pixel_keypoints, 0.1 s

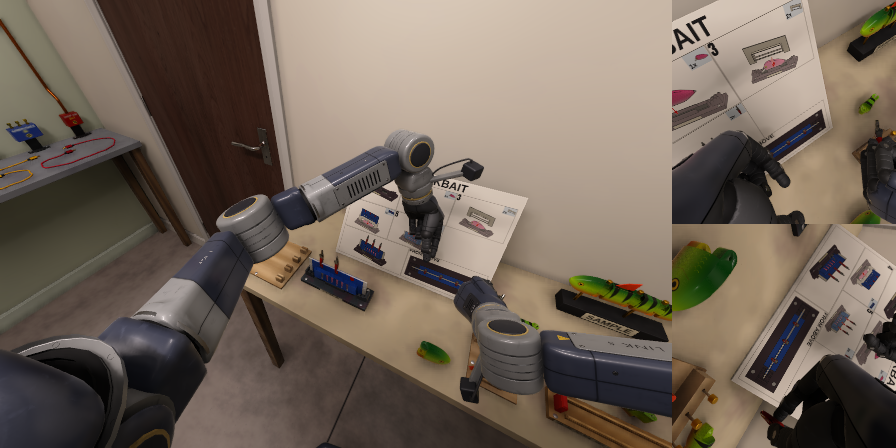R 326 173 531, 81 18 56, -48 -35 80, 0, tips 16 37 124, 16 55 126, 7 44 65, -10 42 57, -22 42 52. L 207 65 560, 0 99 11, -58 9 -81, 14, tips 15 -26 125, 16 -67 125, 6 -43 75, -10 -40 66, -21 -39 60. Base. Camera 613, 0 -74 -67

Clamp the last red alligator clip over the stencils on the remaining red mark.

R601628501633610523624603519t501507498i501493498m500500500r500500500l501499500 L593461500590544504593541495t500500500i500500500m500500500r500500500l501500500 B500500500
